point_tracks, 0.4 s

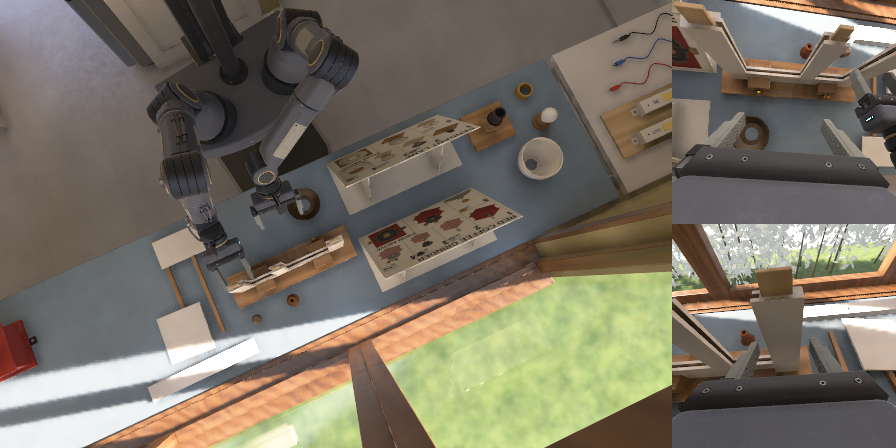R -294 168 1376, 36 85 39, -91 41 -5, 72. L -160 -19 1332, 12 55 83, -92 37 -11, 110. Base. Camera 1520, 0 -14 -99
0: (218.5, 245.9, 1.329)
1: (250.9, 272.7, 1.378)
2: (222.8, 285.5, 1.373)
10: (270.3, 191.3, 1.233)
11: (259.0, 224.7, 1.325)
12: (300.8, 208.1, 1.340)
base: (0.000, 0.000, 0.000)

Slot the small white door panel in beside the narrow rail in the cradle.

0: (210.0, 236.3, 1.283)
1: (243.8, 263.3, 1.339)
2: (214.8, 276.9, 1.331)
10: (247.8, 199.5, 1.263)
11: (232.6, 234.0, 1.339)
12: (265.5, 208.0, 1.395)
